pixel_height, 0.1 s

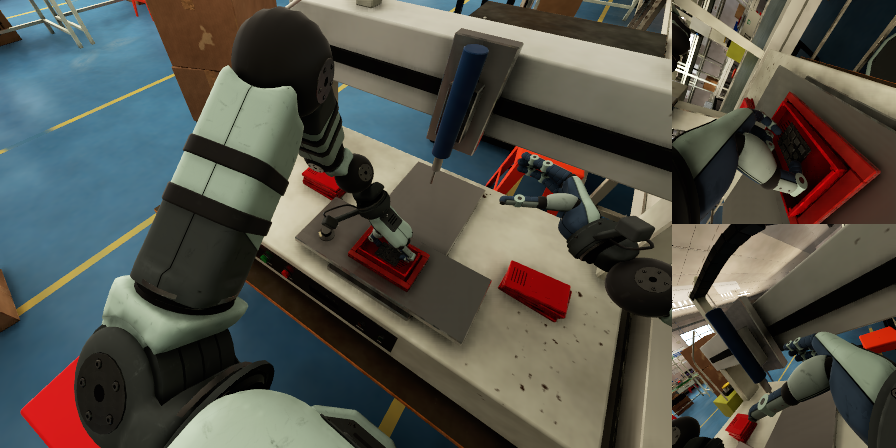R 283 324 344, -81 9 58, 57 -12 81, 81, tips 13 -10 103, 18 89 104, 3 90 105, -11 90 102. L 114 540 349, 8 99 9, -79 1 61, 30, tips 13 -11 91, 13 -69 92, 6 -38 53, -8 -36 47. Camera 584, 0 79 62, 100 0 0

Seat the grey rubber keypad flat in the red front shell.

R517178261500500500500 L389251046500500500502t500501500i500499501m500500500r500500500
